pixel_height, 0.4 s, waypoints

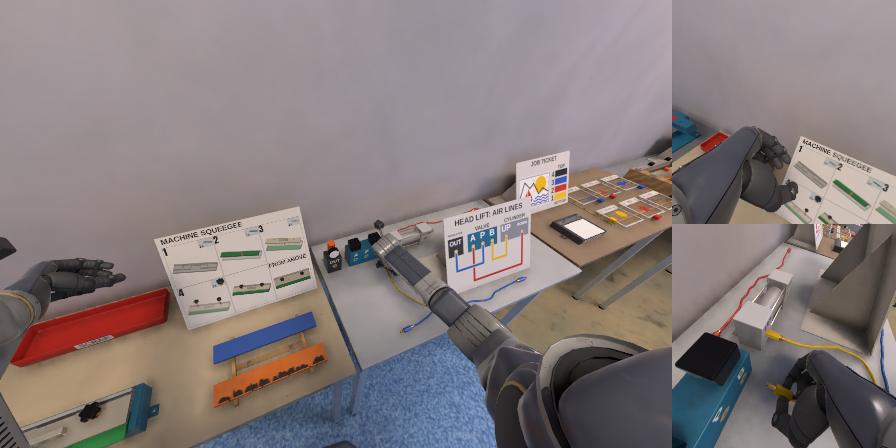R 180 724 566, -33 91 25, 92 25 29, 2, tips 18 34 105, 18 58 107, 7 45 62, -10 43 56, -22 42 51. L -433 379 280, 35 68 64, 88 0 -48, 26, tips 15 -26 125, 21 -67 125, 4 -67 125, -12 -68 122, -28 -70 109. Base. Camera 750, 0 67 74, 100 0 0

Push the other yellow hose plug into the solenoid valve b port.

R381264024493499498498t500507496i502490494m500500500r500499501l500500500 L109272371500500500499t500500500i500500500m500500500r500500500l500500500 B500500500
